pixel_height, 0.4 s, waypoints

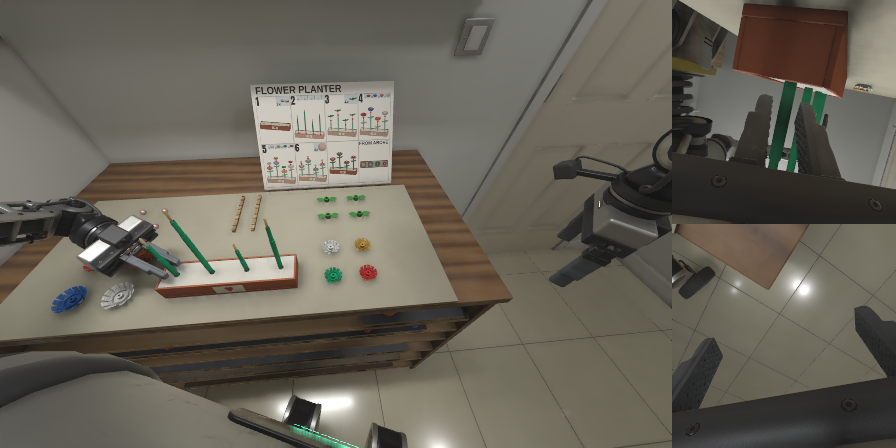R 403 327 226, 0 100 0, 63 0 78, 110. L -339 391 241, 88 38 -30, 32 0 95, 21. Base. Camera 468, 0 74 68, 100 0 0

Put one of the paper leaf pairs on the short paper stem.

L164265079500500500499 B500500500
